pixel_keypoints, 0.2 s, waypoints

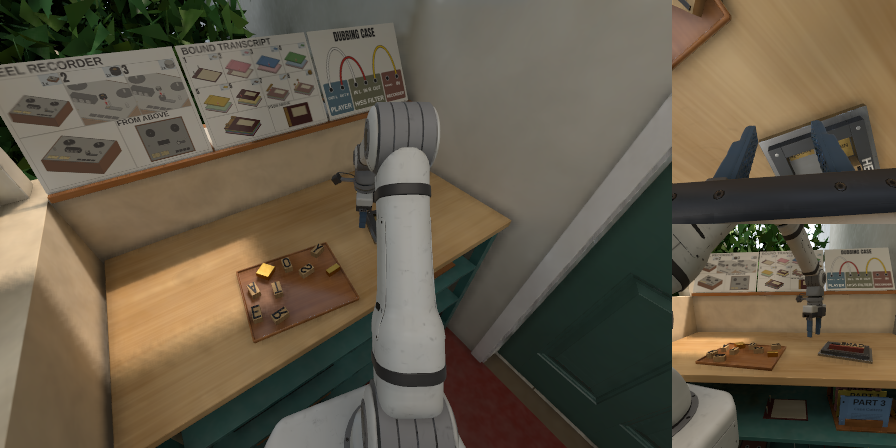R 87 -20 923, 0 73 68, 8 -68 73, 54. Base. Camera 695, 0 -73 -68

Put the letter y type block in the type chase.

R511454474506510476512488476 B500500500
